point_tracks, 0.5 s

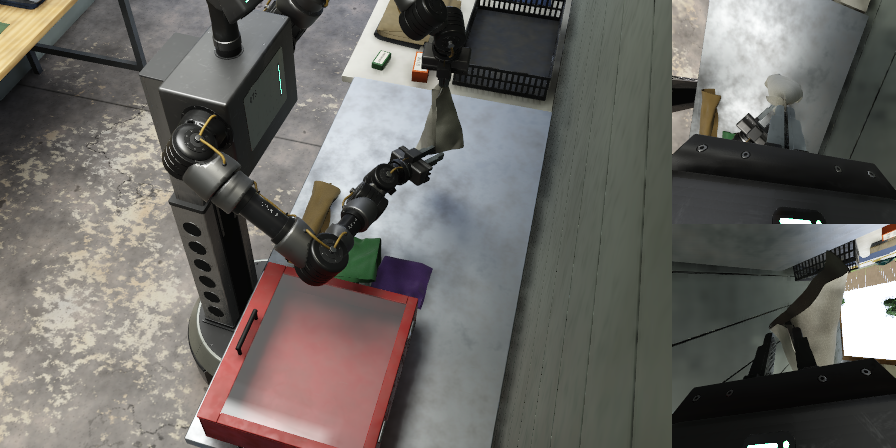R 269 -192 1903, 75 -39 54, -65 -57 49, 25. L 271 -358 1751, 10 37 92, 97 17 -17, 2. Base. Camera 1545, -3 -64 -77
0: (403.2, 167.9, 1.839)
1: (439.8, 156.8, 1.892)
2: (427.9, 148.2, 1.914)
10: (445.7, 51.5, 1.640)
11: (447.7, 80.9, 1.749)
12: (438.9, 79.6, 1.753)
base: (0.000, 0.000, 0.000)

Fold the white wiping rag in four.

0: (408.1, 164.5, 1.846)
1: (444.4, 153.5, 1.900)
2: (432.5, 144.9, 1.922)
10: (445.6, 51.5, 1.640)
11: (447.3, 80.8, 1.749)
12: (439.2, 79.7, 1.752)
